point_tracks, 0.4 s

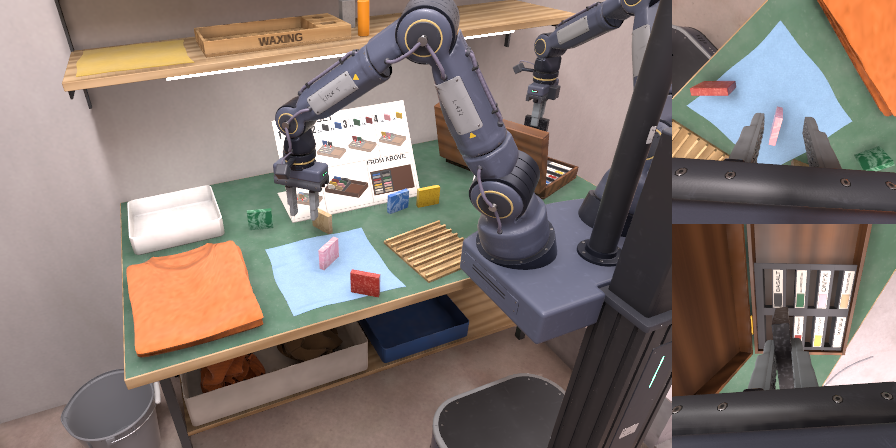R 612 -314 1508, 4 84 54, 68 -42 60, 14. L -72 -27 1111, 3 84 55, -91 -20 35, 40. Base. Camera 1614, -4 -84 -55
0: (543.1, 80.7, 1.443)
1: (533.2, 121.5, 1.498)
2: (538.1, 118.2, 1.518)
10: (299.3, 162.6, 1.046)
11: (291.2, 208.3, 1.122)
12: (315.0, 213.4, 1.101)
base: (0.000, 0.000, 0.000)

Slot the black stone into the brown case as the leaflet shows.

0: (522.4, 110.3, 1.498)
1: (514.1, 147.7, 1.558)
2: (517.6, 145.9, 1.568)
10: (299.2, 162.7, 1.046)
11: (291.1, 208.4, 1.122)
12: (314.9, 213.5, 1.101)
